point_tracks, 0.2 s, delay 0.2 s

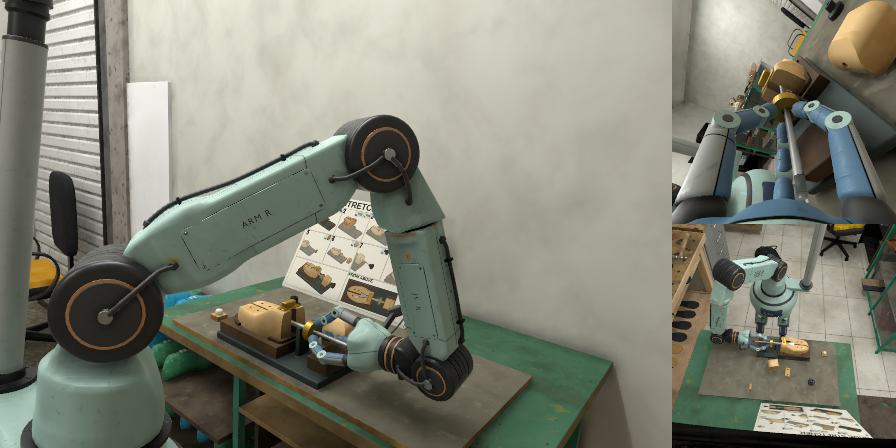R -27 205 902, -76 -7 64, 2 99 13, 20, tips 0 -17 146, 17 10 148, -15 9 147. Base. Camera 465, 5 -98 -20
0: (372.5, 347.3, 0.825)
1: (320.4, 321.8, 0.900)
2: (320.9, 342.4, 0.905)
3: (0.000, -0.017, 0.146)
4: (0.017, 0.010, 0.148)
5: (-0.015, 0.009, 0.147)
base: (0.000, 0.000, 0.000)

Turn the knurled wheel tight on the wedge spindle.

0: (367.5, 310.1, 0.817)
1: (317.5, 314.1, 0.896)
2: (320.6, 325.4, 0.894)
3: (0.000, -0.009, 0.146)
4: (0.006, 0.003, 0.146)
5: (-0.007, 0.004, 0.146)
